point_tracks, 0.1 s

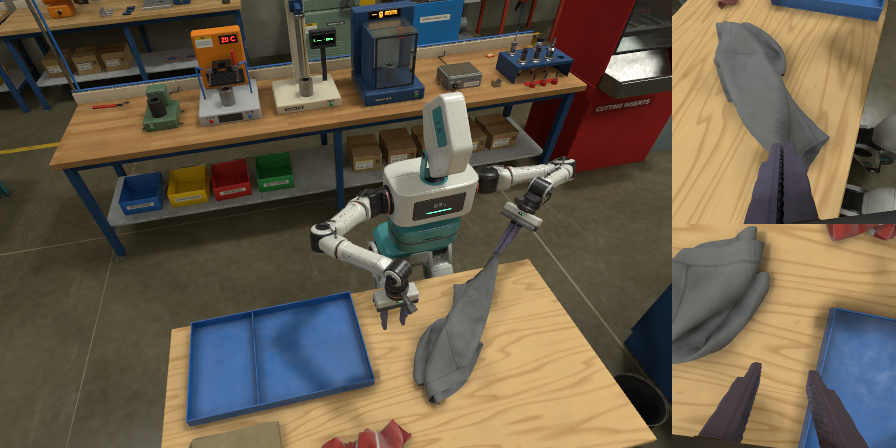R 184 317 1321, 5 71 70, -97 20 -14, 50. L 599 95 1504, -42 85 30, -64 -52 57, 2. Base. Camera 1386, -4 -71 -70
0: (394.4, 300.2, 1.237)
1: (402.6, 319.2, 1.326)
2: (382.0, 324.4, 1.316)
10: (516.9, 220.9, 1.468)
11: (496.0, 247.3, 1.511)
12: (501.3, 250.6, 1.498)
base: (0.000, 0.000, 0.000)

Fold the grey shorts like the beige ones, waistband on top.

10: (518.0, 224.4, 1.477)
11: (497.6, 249.9, 1.530)
12: (503.2, 253.7, 1.515)
